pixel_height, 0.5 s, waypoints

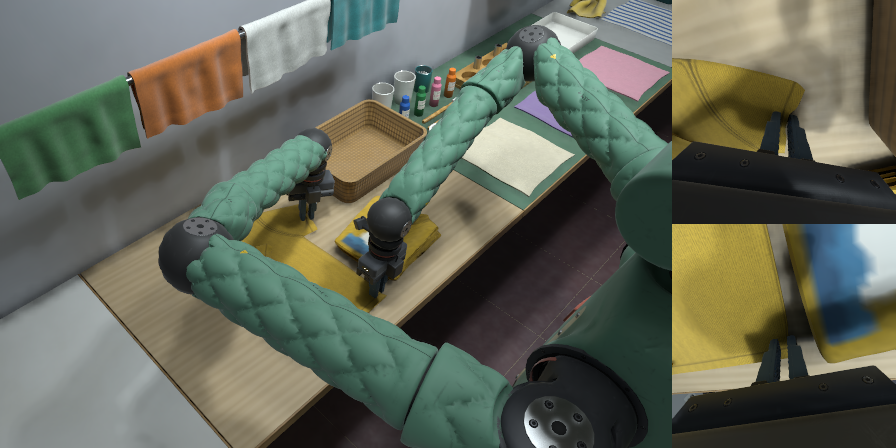R 108 1013 794, -5 100 -6, 67 8 74, 11. L -56 1013 1029, -8 100 -2, 95 8 30, 12. Base. Camera 1027, 1 71 70, 100 -2 0

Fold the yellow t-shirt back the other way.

R374290013500500500494 L303214012500500500494 B500500500
